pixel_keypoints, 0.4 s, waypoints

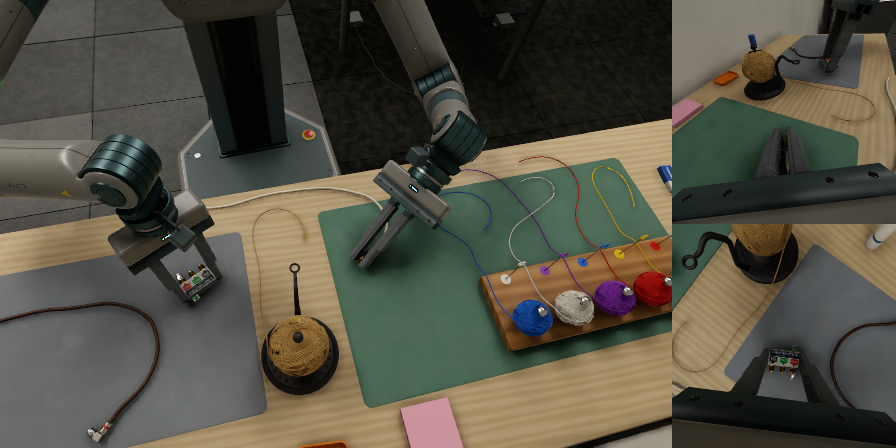R -231 95 725, 9 61 79, -76 55 -34, 54. L 44 59 767, -60 77 21, -71 -64 31, 11. Base. Camera 1519, 4 -47 -88

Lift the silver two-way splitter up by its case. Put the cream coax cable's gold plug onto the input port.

R342462447392532433353557449 L567469499520543497529553501 B500500500
